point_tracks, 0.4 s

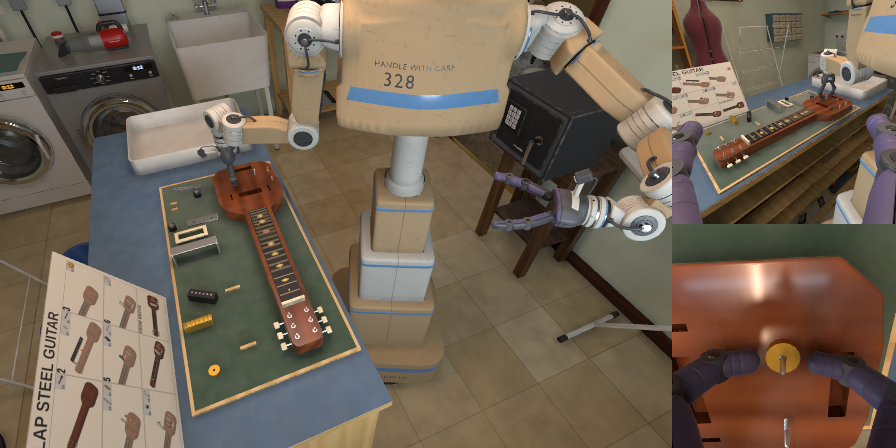R -348 -152 1315, 0 70 72, -30 -68 66, 33, tips 0 -25 130, 0 25 131. L 325 -49 768, -95 -16 26, 30 -69 66, 126, tips 0 75 146, 0 -74 147. Base. Camera 888, -1 -70 -71
0: (225.4, 148.6, 1.230)
1: (233.5, 183.0, 1.298)
2: (231.5, 173.4, 1.333)
3: (0.000, -0.025, 0.130)
4: (0.000, 0.025, 0.131)
10: (566.4, 207.4, 0.737)
11: (499.8, 176.1, 0.817)
12: (498.7, 223.8, 0.719)
13: (0.000, 0.075, 0.146)
14: (0.000, -0.074, 0.147)
base: (0.000, 0.000, 0.000)

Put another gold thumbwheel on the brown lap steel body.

0: (224.2, 143.7, 1.216)
1: (232.4, 178.7, 1.285)
2: (230.4, 169.2, 1.320)
10: (566.4, 207.5, 0.737)
11: (499.8, 176.1, 0.816)
12: (498.7, 223.9, 0.719)
